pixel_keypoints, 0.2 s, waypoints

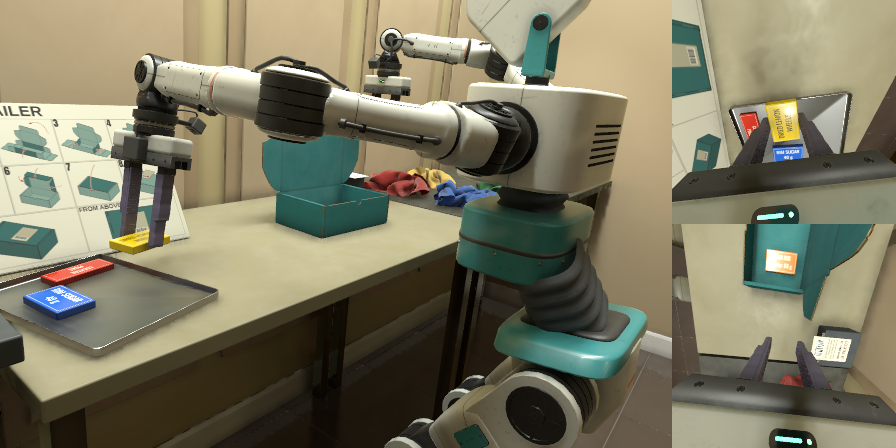R 130 -248 1422, -8 96 26, -73 -24 64, 46. L -320 19 822, -15 98 10, 89 18 -41, 52. Base. Camera 334, 8 -96 -26

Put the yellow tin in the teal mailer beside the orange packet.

R549304500 L343399547346507544322496553 B500500500
